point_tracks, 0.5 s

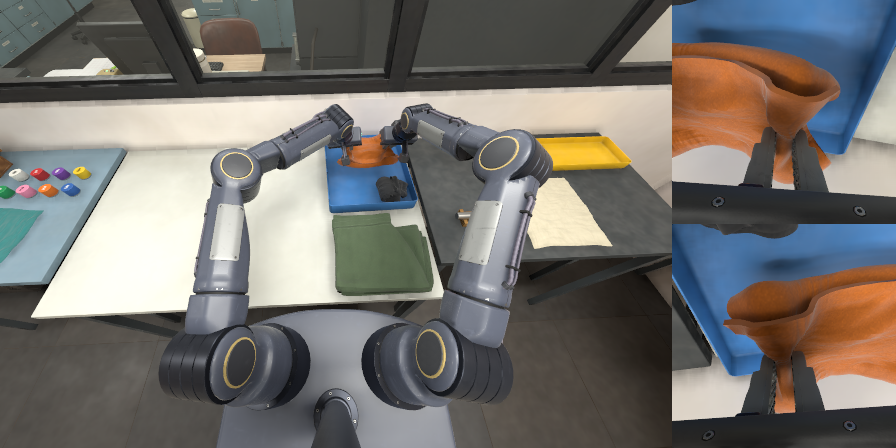R 188 -285 874, -14 0 99, -99 6 -14, 13. L 43 -278 870, 17 -1 98, -98 5 17, 14. Base. Head 0 58. Camera 1513, 0 -53 -85
0: (400.4, 132.0, 0.755)
1: (391.1, 144.4, 0.876)
2: (382.4, 144.5, 0.872)
10: (342.0, 134.5, 0.752)
11: (342.1, 146.6, 0.873)
12: (351.4, 145.5, 0.867)
base: (0.000, 0.000, 0.000)
head: (-0.001, 1.011)

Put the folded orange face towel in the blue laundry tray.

0: (398.2, 135.3, 0.807)
1: (388.9, 145.3, 0.928)
2: (382.1, 145.4, 0.924)
10: (343.2, 138.0, 0.803)
11: (344.3, 147.3, 0.923)
12: (351.4, 146.5, 0.918)
head: (-0.002, 1.011)
